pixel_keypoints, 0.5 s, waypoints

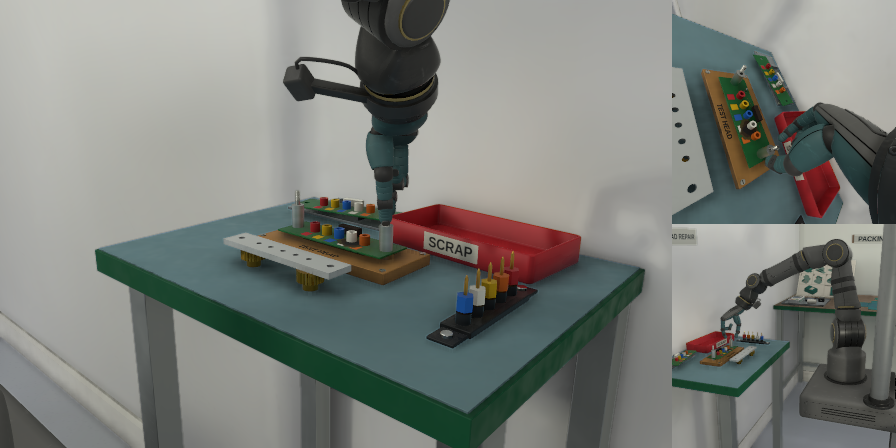R 52 -16 580, 0 96 27, 20 -26 94, 15, tips 12 20 105, 12 59 106, 5 36 62. Base. Camera 206, 0 -96 -27

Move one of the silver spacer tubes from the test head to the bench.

R553322509547509509551496509t500499500i500500500m500500500 B500500500
